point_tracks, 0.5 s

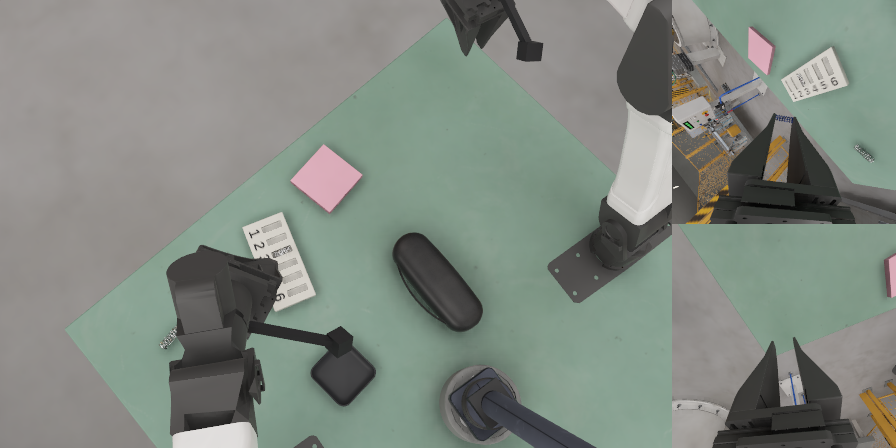R 191 -248 916, -9 31 95, -86 46 -24, 24. L -84 60 819, -3 -45 89, -44 81 40, 22. Camera 929, 1 -28 -96
0: (502.0, -12.7, 0.803)
1: (486.1, 37.4, 0.921)
2: (460.3, 49.9, 0.911)
10: (260.2, 329.8, 0.712)
11: (260.4, 285.0, 0.827)
12: (274.0, 258.5, 0.811)

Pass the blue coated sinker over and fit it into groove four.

0: (470.3, 15.0, 0.787)
1: (441.7, 81.0, 0.894)
2: (416.7, 87.3, 0.873)
10: (260.6, 326.6, 0.718)
11: (267.1, 256.5, 0.816)
12: (285.0, 238.9, 0.793)
